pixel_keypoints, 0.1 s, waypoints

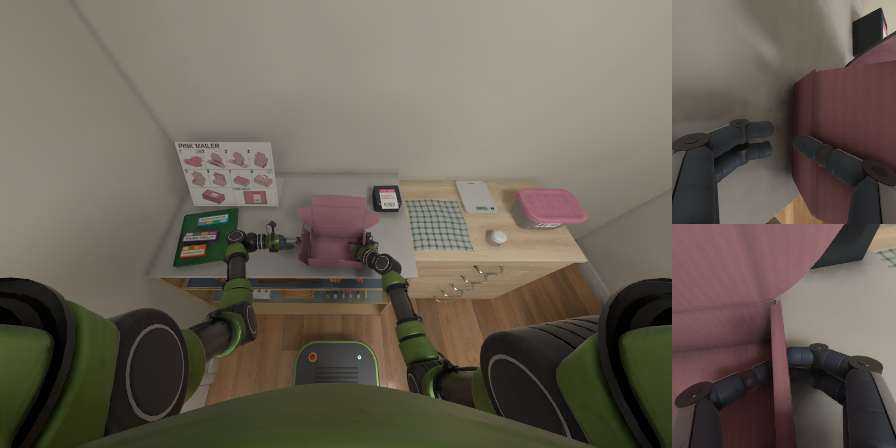R 120 81 981, 7 -26 96, 100 8 -5, 5, tips 0 -12 127, 12 10 129, -12 10 129. L -168 83 957, 64 13 75, 76 -24 -60, 20, tips 0 19 130, 12 -18 131, -12 -18 131. Base. Head 0 57. Camera 1753, 0 -54 -84

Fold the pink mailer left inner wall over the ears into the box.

R528544508524527506527526507t500503498i500495498m500495498 L440522491468523488460527496t500504500i500496500m500497500 B500500499 E501500
